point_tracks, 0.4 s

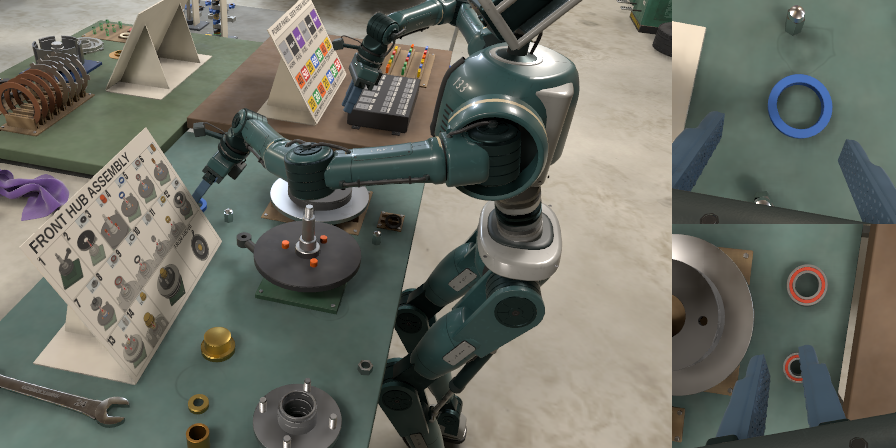R 30 -305 1574, -39 78 49, -12 -57 81, 24. L -303 -87 1428, -58 59 57, 26 -53 81, 88. Base. Camera 845, 6 -82 -57
0: (366.3, 61.5, 1.515)
1: (348.1, 107.7, 1.557)
2: (345.7, 100.6, 1.592)
10: (229.4, 151.8, 1.360)
11: (214.4, 174.5, 1.472)
12: (194.6, 196.9, 1.385)
base: (0.000, 0.000, 0.000)

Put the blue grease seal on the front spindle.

0: (366.0, 61.6, 1.515)
1: (347.8, 107.8, 1.556)
2: (345.4, 100.6, 1.592)
10: (216.0, 157.3, 1.401)
11: (200.5, 178.5, 1.511)
12: (181.5, 200.7, 1.424)
